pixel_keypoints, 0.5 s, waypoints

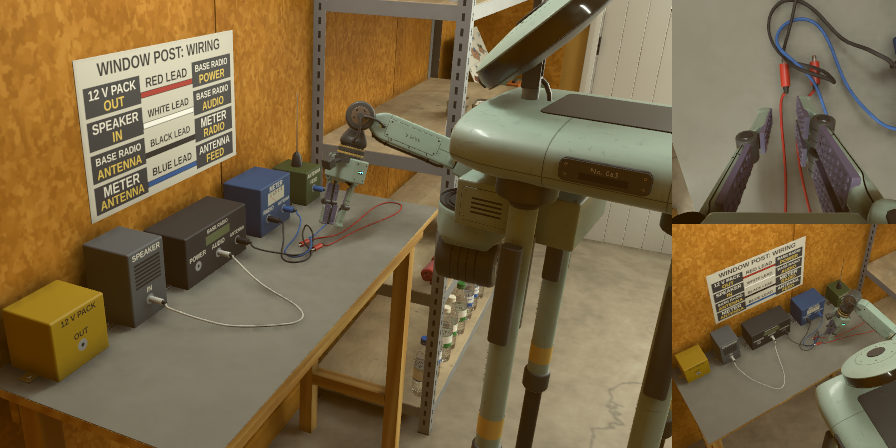R -6 -13 1617, -25 96 12, -76 -27 59, 24. Base. Camera 1531, 3 -92 -39

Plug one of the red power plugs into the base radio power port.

R504421491501499497487492496
